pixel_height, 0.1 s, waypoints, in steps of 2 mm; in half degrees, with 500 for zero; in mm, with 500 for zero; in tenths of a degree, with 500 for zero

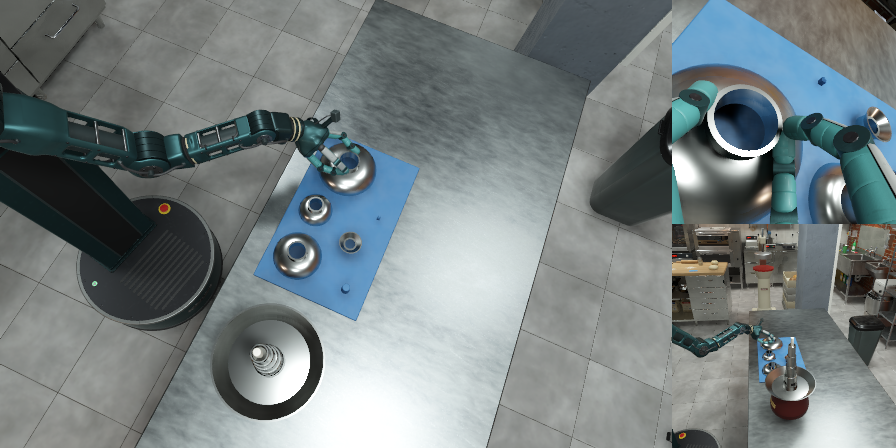R 86 1054 534, 73 53 -43, -47 -7 -88, 37, tips 0 -65 154, 7 4 151, -6 4 151. Base. Camera 2019, 6 94 34, 100 -6 0

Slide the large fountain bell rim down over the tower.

R342162517500500500486t500507502i497498498m508496495
